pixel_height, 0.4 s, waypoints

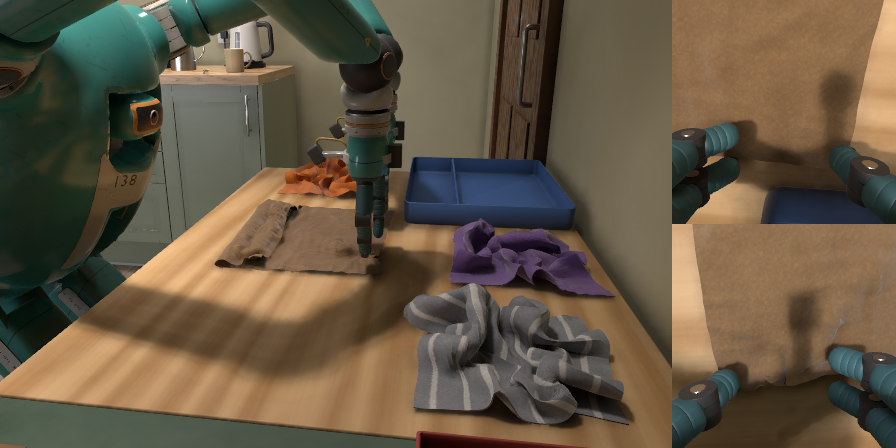R 43 277 757, 1 100 3, 16 -3 99, 53, tips 0 -36 145, 12 35 147, -12 34 147. L 71 276 945, 1 100 -3, 16 3 99, 54, tips 0 36 145, 12 -35 147, -12 -35 147. Base. Camera 318, 0 32 95, 100 1 0

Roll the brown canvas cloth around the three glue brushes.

R368252016501500500512t500494500i500506500m500506500 L378211017500500501512t500506500i500494500m500494500 B500500500
